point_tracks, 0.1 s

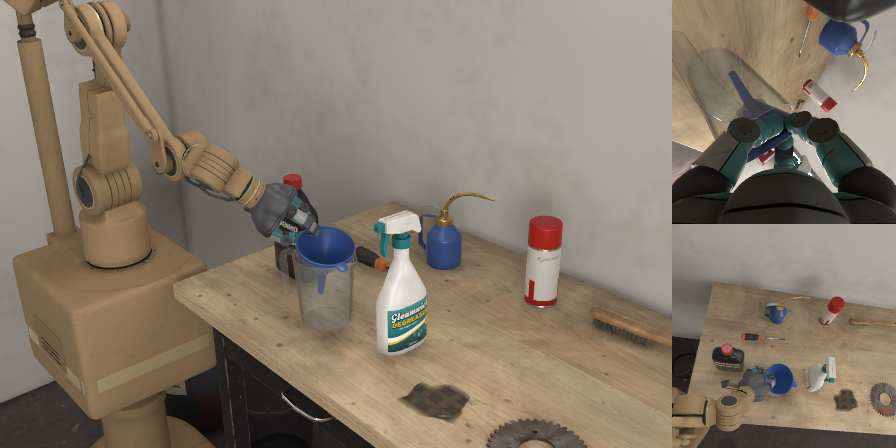R -57 11 1662, 78 53 33, 61 -76 -22, 10, tips 0 -12 118, 12 7 119, -17 10 118. Camera 888, -4 -90 -42
0: (255.8, 195.5, 1.622)
1: (301.2, 234.7, 1.665)
2: (310.4, 223.0, 1.659)
3: (0.000, -0.012, 0.118)
4: (0.012, 0.007, 0.119)
5: (-0.017, 0.010, 0.118)

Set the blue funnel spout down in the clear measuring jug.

0: (254.3, 194.1, 1.620)
1: (299.8, 233.2, 1.663)
2: (309.0, 221.6, 1.657)
3: (0.000, -0.014, 0.118)
4: (0.012, 0.007, 0.118)
5: (-0.018, 0.010, 0.118)
